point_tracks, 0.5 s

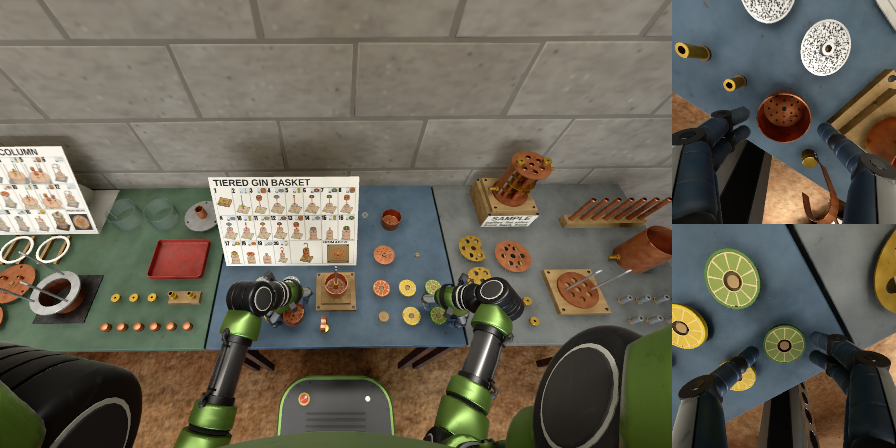R 300 257 872, 1 54 84, 87 41 -27, 55, tips 0 -36 146, 12 36 147, -12 36 147. L -125 241 851, -1 53 85, 81 -49 32, 74, tips 0 46 146, 12 -45 147, -12 -45 147. Base. Head 0 58. Camera 912, 0 -53 -85
0: (452.5, 298.7, 0.771)
1: (426.9, 306.1, 0.882)
2: (452.1, 318.8, 0.862)
3: (0.000, -0.036, 0.146)
4: (0.012, 0.036, 0.147)
5: (-0.012, 0.036, 0.147)
10: (284.9, 294.7, 0.750)
11: (304.6, 299.4, 0.866)
12: (275.7, 318.8, 0.836)
13: (0.000, 0.046, 0.146)
14: (0.012, -0.045, 0.147)
15: (-0.012, -0.045, 0.147)
base: (0.000, 0.000, 0.000)
head: (-0.001, 1.013)

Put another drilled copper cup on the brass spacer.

0: (450.8, 300.1, 0.783)
1: (425.9, 307.3, 0.894)
2: (450.5, 319.7, 0.874)
4: (0.012, 0.035, 0.147)
5: (-0.012, 0.034, 0.147)
10: (284.9, 294.6, 0.750)
11: (304.7, 299.3, 0.866)
12: (275.5, 318.9, 0.836)
13: (0.000, 0.047, 0.145)
